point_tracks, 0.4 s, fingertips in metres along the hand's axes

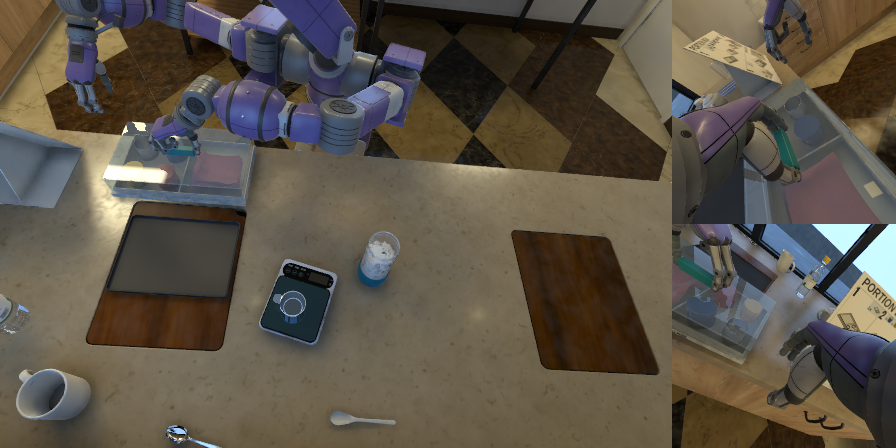R -612 -329 977, -9 50 86, -12 86 -50, 62, tips 15 8 125, 24 85 126, 6 85 125, -10 40 66. L -397 -191 947, -9 49 87, 100 8 5, 65, tips 15 -6 124, 23 -86 126, 6 -87 125, -10 -43 56. Base. Camera 1697, 9 -50 -86
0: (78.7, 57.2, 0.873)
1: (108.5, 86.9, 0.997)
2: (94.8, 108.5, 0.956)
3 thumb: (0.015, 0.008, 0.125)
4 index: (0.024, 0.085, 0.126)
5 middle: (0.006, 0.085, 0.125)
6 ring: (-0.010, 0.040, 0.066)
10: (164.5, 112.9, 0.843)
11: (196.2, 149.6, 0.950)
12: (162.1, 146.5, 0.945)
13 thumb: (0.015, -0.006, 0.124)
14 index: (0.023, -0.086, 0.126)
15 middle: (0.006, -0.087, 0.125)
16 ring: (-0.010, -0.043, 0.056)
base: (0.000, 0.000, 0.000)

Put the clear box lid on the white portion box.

0: (78.7, 57.1, 0.873)
1: (108.5, 86.9, 0.997)
2: (94.9, 108.4, 0.956)
5 middle: (0.006, 0.086, 0.125)
6 ring: (-0.010, 0.040, 0.065)
10: (164.5, 113.1, 0.844)
11: (196.3, 149.8, 0.951)
12: (161.8, 146.6, 0.946)
13 thumb: (0.015, -0.005, 0.125)
14 index: (0.023, -0.087, 0.126)
15 middle: (0.007, -0.088, 0.125)
16 ring: (-0.010, -0.042, 0.057)
